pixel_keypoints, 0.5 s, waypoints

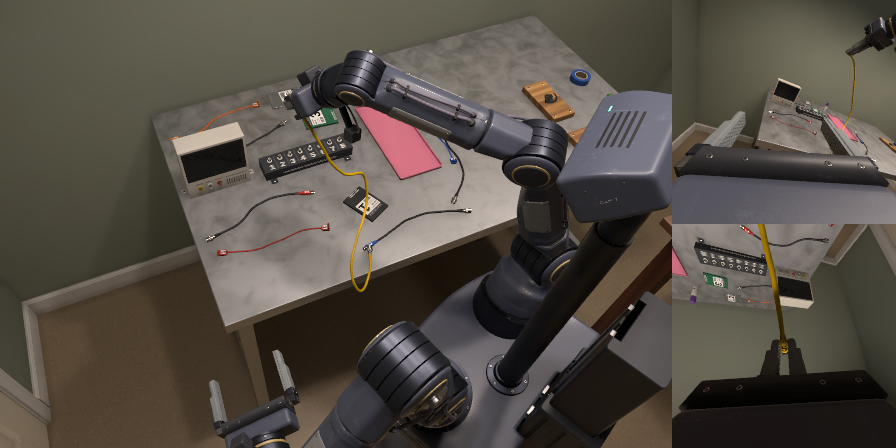R -81 -236 1067, -54 -3 84, -71 56 -43, 11. L -152 255 944, -33 -72 60, 90 -43 -2, 110. Base. Camera 1165, 3 -59 -81

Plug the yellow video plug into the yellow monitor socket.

R489301499461313497453321502 L427822501 B553635469
